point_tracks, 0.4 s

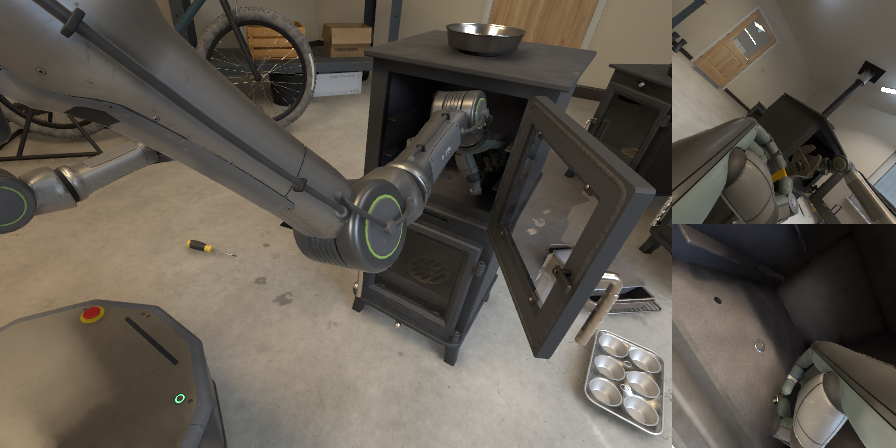R 319 -77 807, 37 81 46, 40 -59 70, 1, tips 21 41 127, 22 67 130, 8 52 75, -11 49 68, -26 48 61. L -159 -193 800, 81 37 -46, -58 60 -55, 4, tips 21 -38 129, 22 -67 130, 8 -53 74, -12 -52 66, -26 -50 60. Camera 921, 3 -81 -59
0: (467.9, 138.8, 0.751)
1: (478.4, 190.7, 0.799)
2: (479.6, 185.7, 0.814)
3: (0.021, 0.041, 0.127)
4: (0.022, 0.067, 0.130)
5: (0.008, 0.052, 0.075)
6: (-0.011, 0.049, 0.068)
7: (-0.026, 0.048, 0.061)
10: (225.8, 122.0, 0.855)
11: (258.7, 137.9, 0.793)
12: (266.4, 132.7, 0.806)
13: (0.021, -0.038, 0.129)
14: (0.022, -0.067, 0.130)
15: (0.008, -0.053, 0.074)
16: (-0.012, -0.052, 0.066)
17: (-0.026, -0.050, 0.060)

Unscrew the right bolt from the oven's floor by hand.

0: (467.9, 139.1, 0.751)
1: (478.3, 191.9, 0.797)
2: (479.8, 185.2, 0.817)
3: (0.021, 0.037, 0.127)
4: (0.022, 0.072, 0.130)
5: (0.008, 0.054, 0.078)
6: (-0.012, 0.049, 0.071)
7: (-0.026, 0.048, 0.063)
10: (225.9, 121.9, 0.854)
11: (259.4, 137.3, 0.794)
12: (265.7, 133.1, 0.805)
13: (0.023, -0.062, 0.115)
14: (0.028, -0.044, 0.113)
15: (0.008, -0.053, 0.075)
17: (-0.025, -0.049, 0.061)
